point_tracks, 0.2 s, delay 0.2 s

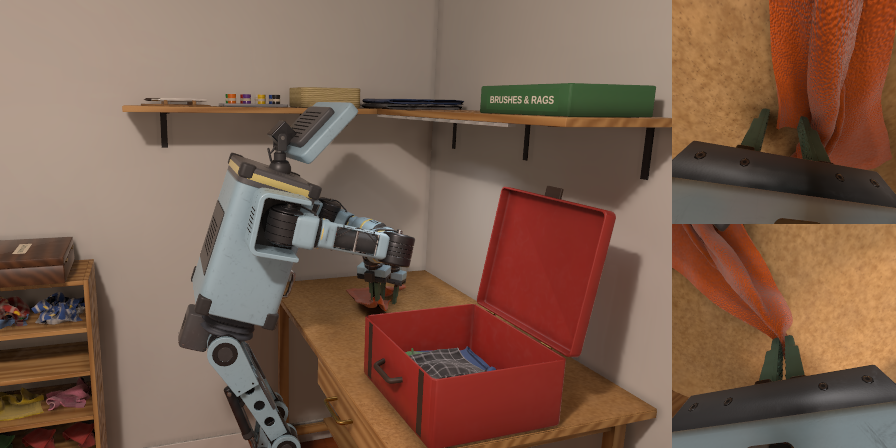R 140 259 2065, 7 94 34, 87 11 -49, 6. L 204 293 2263, -8 97 23, -87 -18 46, 40. Base. Camera 767, 2 -98 -21
0: (372.6, 265.1, 2.024)
1: (371.1, 295.2, 2.072)
2: (377.6, 296.5, 2.059)
10: (390.5, 268.9, 2.235)
11: (380.5, 296.3, 2.277)
12: (394.6, 300.0, 2.249)
base: (0.000, 0.000, 0.000)

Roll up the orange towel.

0: (372.5, 265.1, 2.024)
1: (371.0, 295.3, 2.071)
2: (377.6, 296.5, 2.059)
10: (388.4, 269.3, 2.239)
11: (380.7, 297.6, 2.276)
12: (392.8, 300.2, 2.252)
